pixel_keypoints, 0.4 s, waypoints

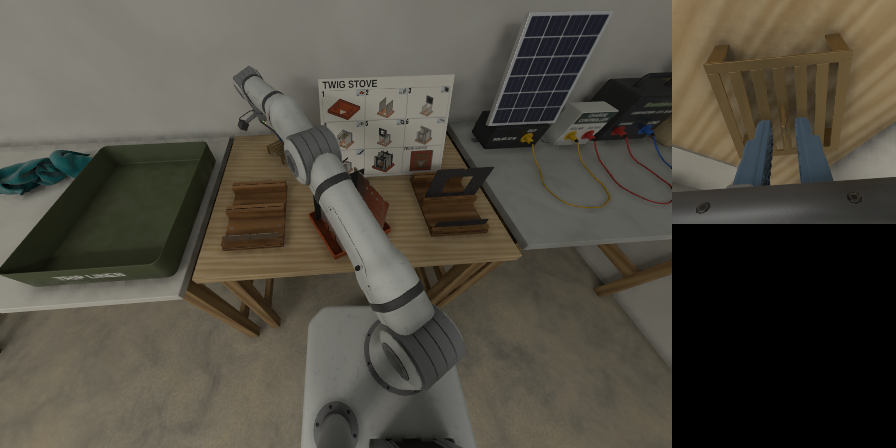R -194 -313 841, 22 36 90, -70 -59 41, 18. Base. Camera 564, 0 -58 -81

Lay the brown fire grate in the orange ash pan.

R433339512
